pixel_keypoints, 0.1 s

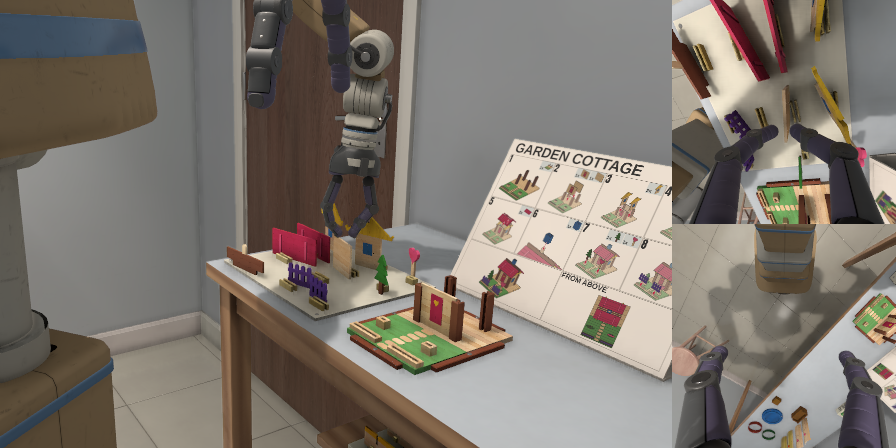R -21 -105 483, -3 96 27, 34 -25 91, 126, tips 0 -74 146, 0 74 147. L 17 9 1174, -14 96 23, 91 3 42, 12, tips 0 15 146, 0 -14 147. Base. Camera 417, 3 -96 -28

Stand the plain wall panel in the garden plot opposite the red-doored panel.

R473087500 L519411500518511501500510499t500500500i500500500 B500500500
